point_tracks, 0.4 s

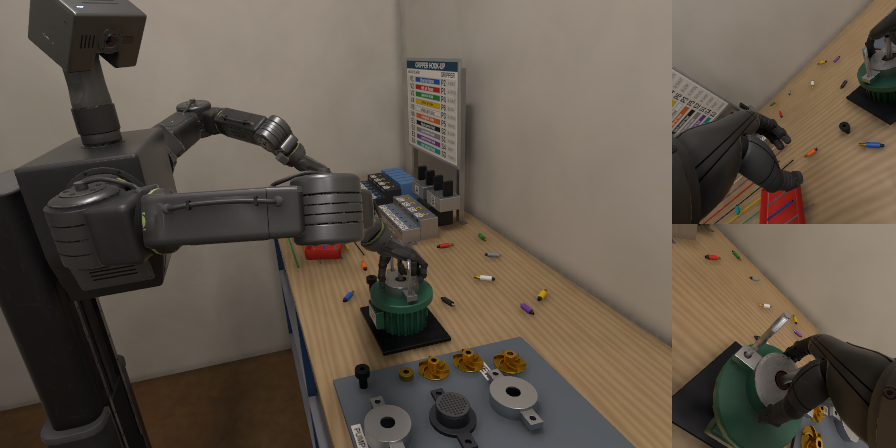R 140 121 971, 9 92 37, 97 -16 17, 70, tips 12 -1 104, 20 81 106, 5 82 105, -8 34 53, -18 33 48. L -40 -68 1158, 9 92 37, -97 17 -17, 38, tips 12 -14 104, 20 -65 106, 6 -65 106, -9 -34 55, -18 -33 50. Base. Camera 604, -9 -92 -37
0: (397.3, 228.1, 0.927)
1: (379.7, 282.9, 0.963)
2: (419.0, 275.2, 0.979)
3: (0.012, -0.001, 0.104)
4: (0.020, 0.081, 0.106)
5: (0.005, 0.082, 0.105)
6: (-0.008, 0.034, 0.053)
7: (-0.018, 0.033, 0.048)
10: (314.6, 151.2, 1.114)
11: (308.7, 198.6, 1.153)
12: (330.6, 195.1, 1.163)
13: (0.012, -0.014, 0.104)
14: (0.020, -0.065, 0.106)
15: (0.006, -0.065, 0.106)
16: (-0.009, -0.034, 0.055)
17: (-0.018, -0.033, 0.050)
base: (0.000, 0.000, 0.000)

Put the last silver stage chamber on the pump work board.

0: (397.4, 221.4, 0.920)
1: (383.2, 276.2, 0.958)
2: (415.8, 269.8, 0.971)
3: (0.014, 0.021, 0.104)
4: (0.019, 0.070, 0.107)
5: (0.005, 0.072, 0.105)
6: (-0.008, 0.035, 0.050)
7: (-0.018, 0.034, 0.046)
10: (314.9, 151.2, 1.114)
11: (308.9, 198.7, 1.153)
12: (331.0, 195.2, 1.163)
17: (-0.018, -0.033, 0.049)
